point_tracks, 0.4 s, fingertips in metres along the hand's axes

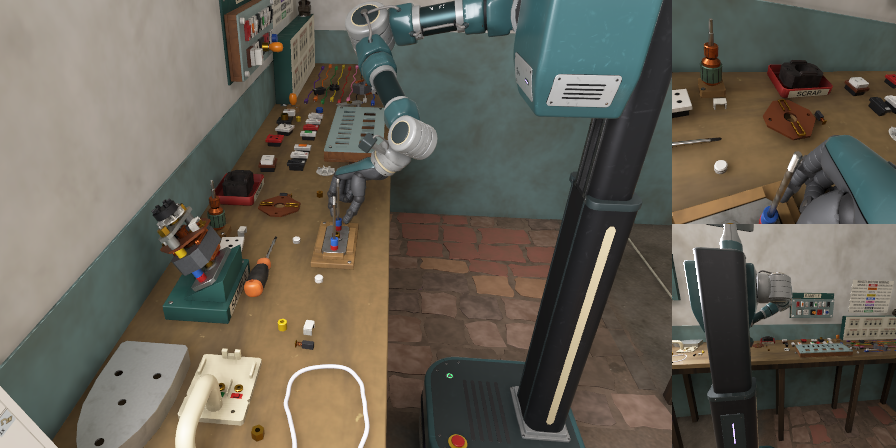R 10 -21 1061, -27 93 26, -68 -38 63, 12, tips 16 28 124, 15 65 125, 7 44 69, -10 41 61, -22 40 55. Base. Camera 1375, 0 -86 -51
0: (356.0, 157.9, 1.030)
1: (344.9, 215.6, 1.051)
2: (334.5, 210.1, 1.071)
3 thumb: (0.016, 0.028, 0.124)
4 index: (0.015, 0.065, 0.125)
5 middle: (0.007, 0.044, 0.069)
6 ring: (-0.010, 0.041, 0.061)
7 little: (-0.022, 0.040, 0.055)
base: (0.000, 0.000, 0.000)

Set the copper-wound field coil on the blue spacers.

0: (360.2, 123.6, 0.998)
1: (348.7, 183.9, 1.020)
2: (337.8, 178.7, 1.040)
3 thumb: (0.015, 0.027, 0.124)
4 index: (0.015, 0.066, 0.125)
5 middle: (0.007, 0.043, 0.073)
6 ring: (-0.010, 0.041, 0.064)
7 little: (-0.021, 0.038, 0.058)
